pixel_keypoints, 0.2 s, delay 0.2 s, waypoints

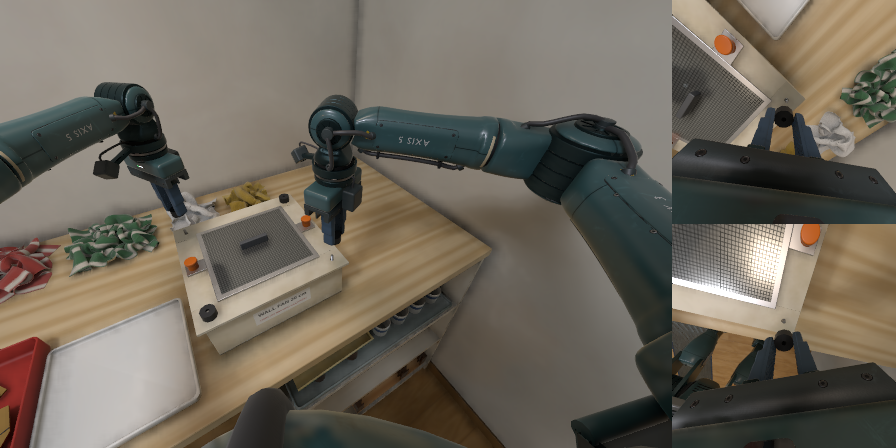R -3 17 508, -1 76 65, 52 -56 65, 25. L -345 -37 570, -1 76 65, -89 -31 35, 26. Base. Camera 533, 0 -76 -65

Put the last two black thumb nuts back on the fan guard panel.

R497433505494518520499510488 L315398506336473497342477513 B500500500
